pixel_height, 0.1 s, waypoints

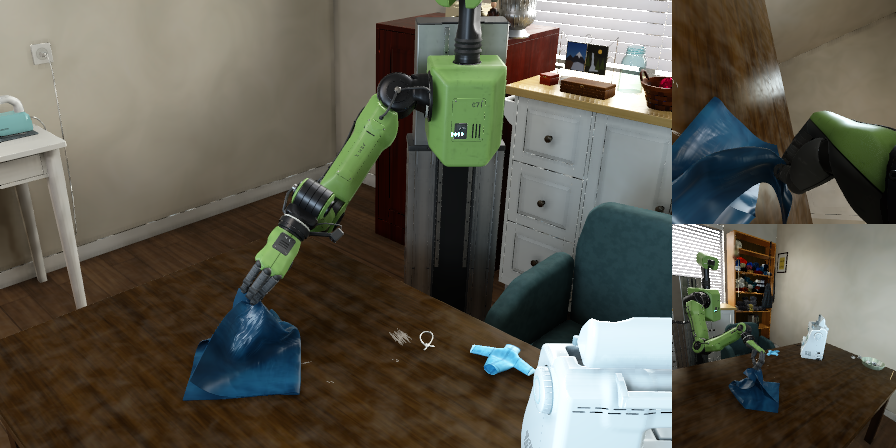R -170 714 1197, -54 84 3, -18 -8 -98, 0, tips 19 48 121, 15 62 126, 4 53 124, -12 51 122. Camera 857, -1 42 91, 100 2 0

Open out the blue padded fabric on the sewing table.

R268289151501496500500t500523487i504475490m501495497r500500500
